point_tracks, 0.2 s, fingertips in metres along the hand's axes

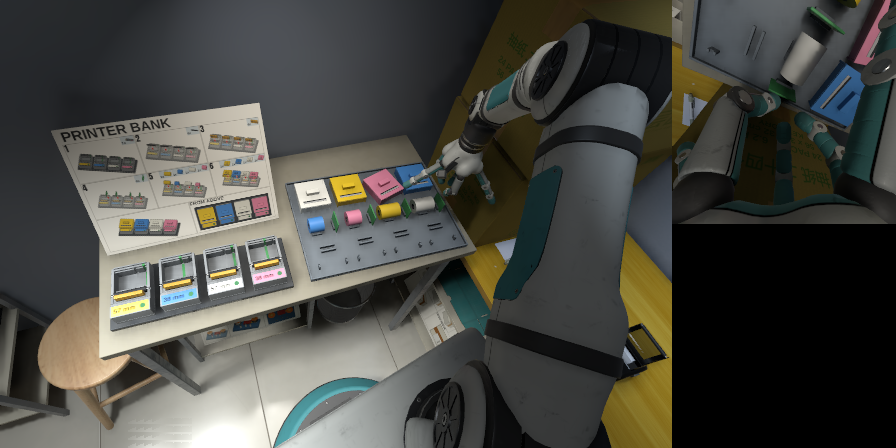R 299 -103 958, -10 54 83, 15 -82 55, 24, tips 0 -20 147, 113 -37 129, 12 16 146, -12 16 147, -113 -36 129. Base. Camera 815, 10 -55 -83
0: (464.2, 153.0, 0.858)
1: (446.3, 190.9, 0.946)
2: (446.0, 178.3, 0.970)
3 thumb: (0.000, -0.020, 0.147)
4 index: (0.113, -0.037, 0.129)
5 middle: (0.012, 0.016, 0.146)
6 ring: (-0.012, 0.016, 0.147)
7 little: (-0.113, -0.036, 0.129)
base: (0.000, 0.000, 0.000)

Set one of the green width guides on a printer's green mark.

0: (461.1, 158.4, 0.874)
1: (443.9, 195.3, 0.962)
2: (443.7, 182.7, 0.986)
5 middle: (0.012, 0.017, 0.146)
6 ring: (-0.013, 0.017, 0.147)
7 little: (-0.112, -0.036, 0.130)
